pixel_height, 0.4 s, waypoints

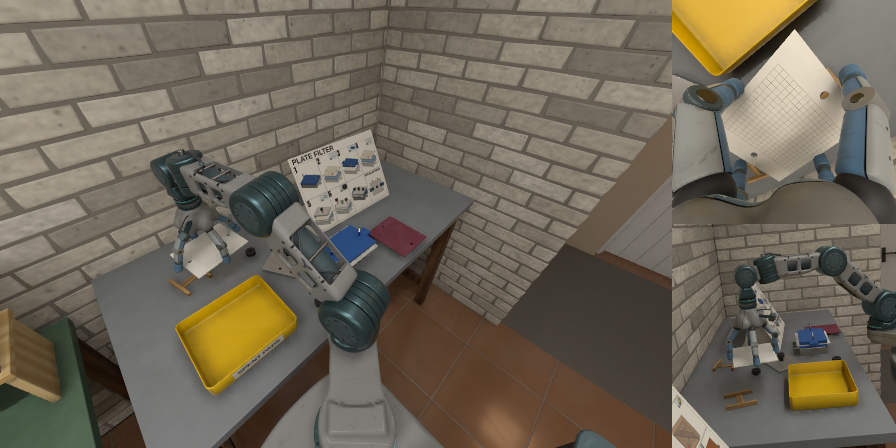R -376 566 540, -1 100 1, -82 -1 58, 137, tips 0 -77 158, 98 0 155, 0 79 158, -98 0 155. Base. Camera 704, 0 66 75, 100 0 0

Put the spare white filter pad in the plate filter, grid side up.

R243240142500505500485t500520502i499500501m500464501r500500500 B500500500
